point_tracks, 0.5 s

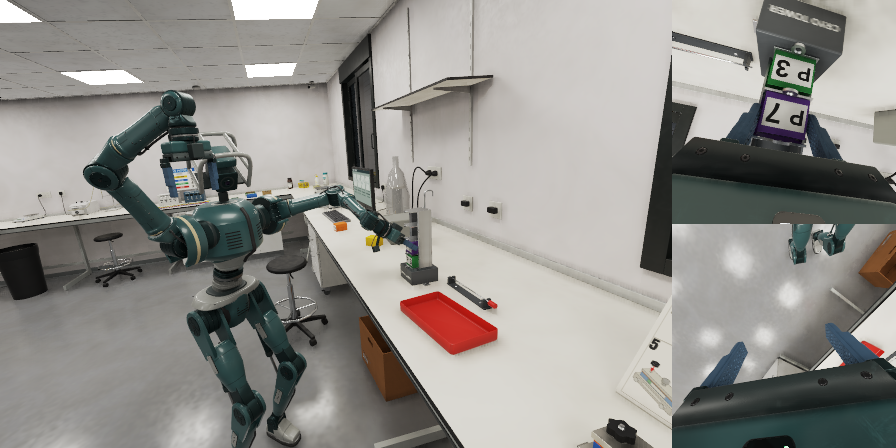R -368 -92 814, 9 97 24, 53 -25 81, 110. L 303 87 1263, 83 47 30, -22 -21 95, 62. Base. Camera 1463, -9 -97 -24
0: (185.0, 140.8, 0.785)
1: (170.7, 192.2, 0.761)
2: (215.4, 184.2, 0.866)
10: (386.4, 230.7, 1.227)
11: (405.0, 241.7, 1.302)
12: (414.2, 247.2, 1.224)
base: (0.000, 0.000, 0.000)

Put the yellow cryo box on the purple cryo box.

0: (185.1, 140.8, 0.785)
1: (170.8, 192.2, 0.761)
2: (215.4, 184.2, 0.867)
10: (382.0, 231.5, 1.223)
11: (400.2, 241.8, 1.306)
12: (410.9, 248.6, 1.212)
